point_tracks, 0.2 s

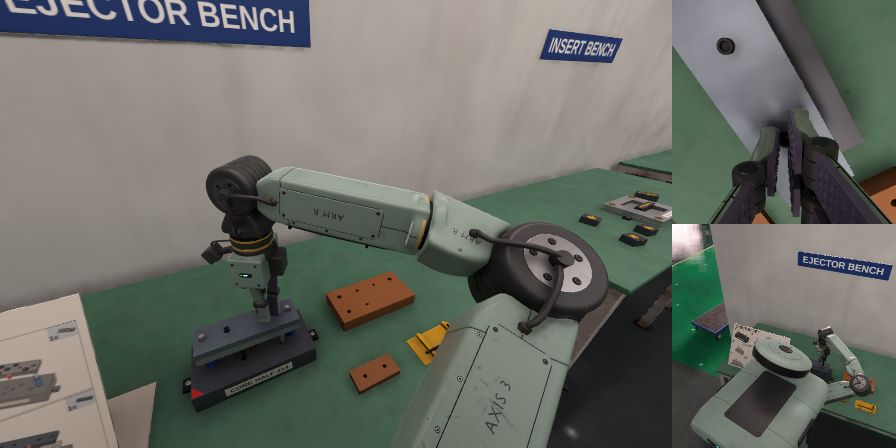R -129 160 470, -1 87 49, 10 -49 87, 6. Base. Camera 496, 0 -87 -49
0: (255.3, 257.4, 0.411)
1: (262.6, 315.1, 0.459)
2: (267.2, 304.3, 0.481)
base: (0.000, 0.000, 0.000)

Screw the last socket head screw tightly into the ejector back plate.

0: (254.9, 257.5, 0.412)
1: (259.5, 314.4, 0.462)
2: (270.6, 304.9, 0.481)
